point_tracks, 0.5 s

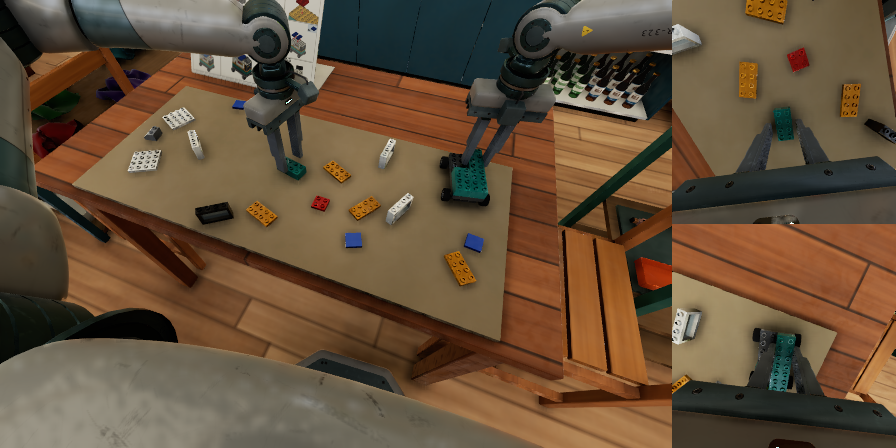R 307 -143 630, 0 54 84, 99 14 -9, 30. L -104 -147 647, 1 55 84, -56 70 -45, 43. Base. Camera 514, 0 -54 -84
0: (501.3, 110.0, 0.529)
1: (463.1, 156.2, 0.633)
2: (486.8, 158.8, 0.628)
10: (279.9, 111.1, 0.547)
11: (279.7, 166.3, 0.633)
12: (297.4, 149.5, 0.662)
base: (0.000, 0.000, 0.000)

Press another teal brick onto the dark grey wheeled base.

0: (501.2, 110.4, 0.530)
1: (470.0, 157.6, 0.632)
2: (479.3, 158.7, 0.630)
10: (279.8, 110.9, 0.546)
11: (279.6, 166.1, 0.632)
12: (297.3, 149.3, 0.660)
